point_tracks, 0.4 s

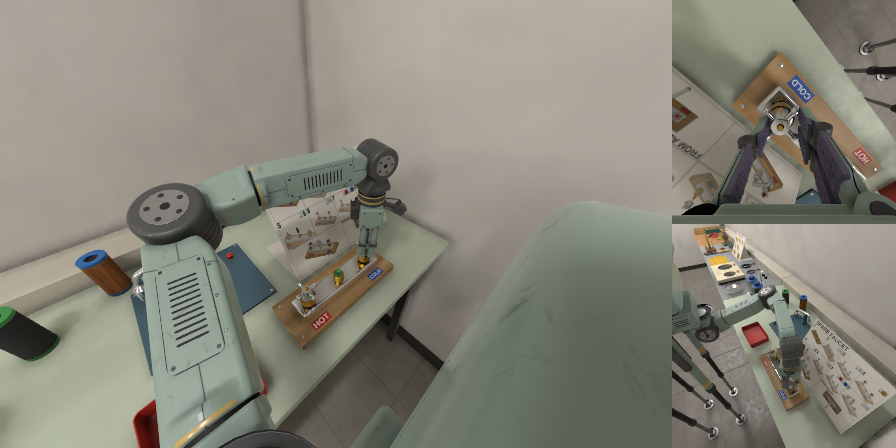R 81 58 614, 0 77 63, -2 63 -77, 36. Base. Camera 535, 0 -78 -63
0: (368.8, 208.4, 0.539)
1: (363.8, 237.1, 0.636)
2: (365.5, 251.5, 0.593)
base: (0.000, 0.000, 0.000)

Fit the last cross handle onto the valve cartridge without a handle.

0: (368.7, 210.0, 0.541)
1: (363.4, 236.3, 0.646)
2: (365.6, 255.2, 0.589)
